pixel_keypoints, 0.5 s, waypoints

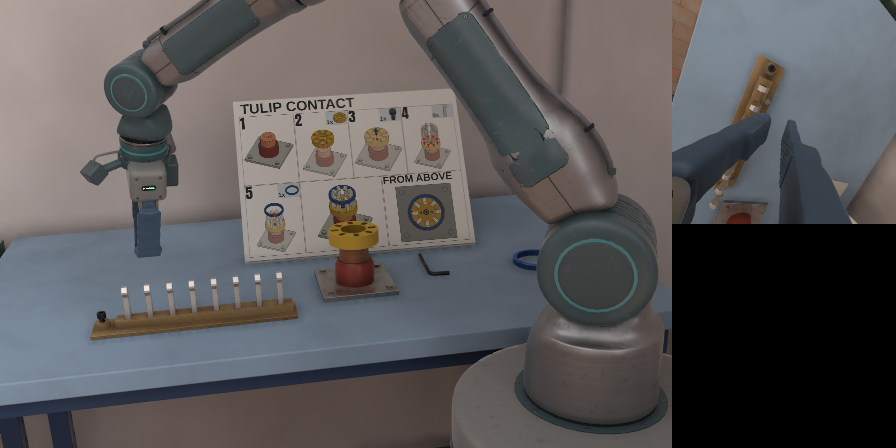R -279 26 1126, -11 84 53, -30 -53 79, 18. Camera 491, -4 -95 -32

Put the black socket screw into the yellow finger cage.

R224472482259584483263562485
